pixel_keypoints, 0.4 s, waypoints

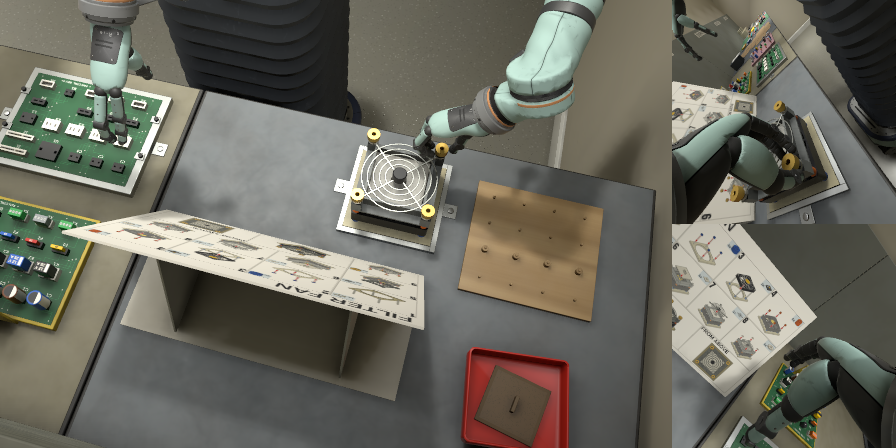R -260 -152 815, 0 39 92, -25 89 -38, 81, tips 13 -10 103, 18 89 104, 3 90 105. L 159 -114 958, 1 40 92, 100 -2 0, 20, tips 13 -22 104, 21 -54 105, 5 -56 104. Base. Camera 933, 0 -39 -92

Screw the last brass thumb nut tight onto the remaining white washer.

R264230500 L617318499613371506595400493t500500500i499498500m500500501 B500500500
